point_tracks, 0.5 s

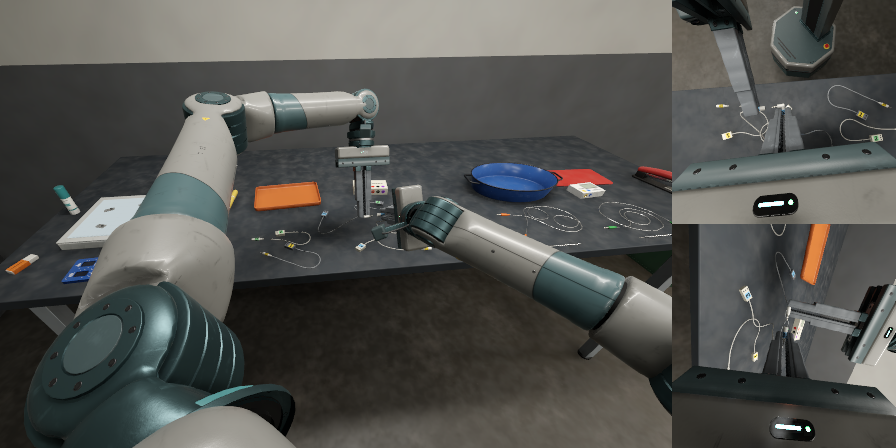R 129 -25 730, -16 -9 98, -13 -98 -11, 7. L 72 -30 744, 5 98 21, -98 8 -16, 5. Camera 1390, 0 -79 -61
0: (404.2, 216.1, 0.611)
1: (386.2, 218.2, 0.731)
2: (385.0, 207.8, 0.728)
10: (361.1, 164.5, 0.720)
11: (357.8, 211.8, 0.742)
12: (367.1, 211.1, 0.746)

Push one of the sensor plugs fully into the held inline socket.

0: (404.2, 216.1, 0.611)
1: (386.1, 217.0, 0.731)
2: (385.1, 209.1, 0.728)
10: (366.4, 163.9, 0.721)
11: (364.4, 211.1, 0.744)
12: (371.8, 210.5, 0.748)
